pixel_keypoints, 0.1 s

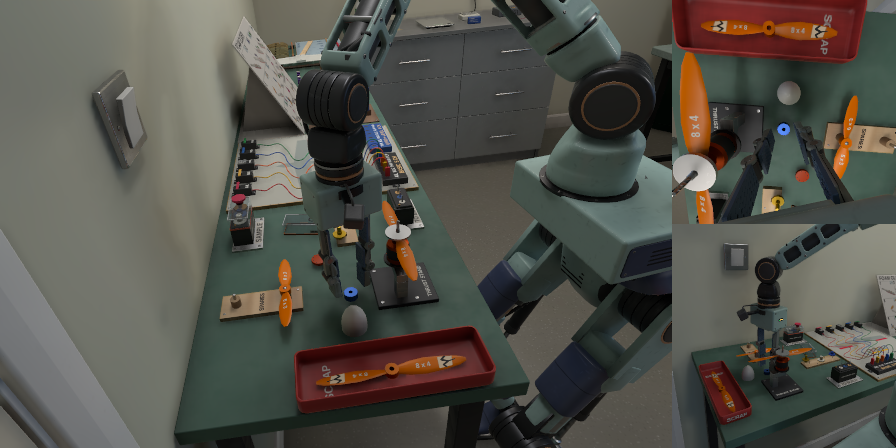R 20 82 673, 8 82 57, -90 31 -31, 37. Camera 494, -8 -82 -57

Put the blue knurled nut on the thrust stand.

R507492509
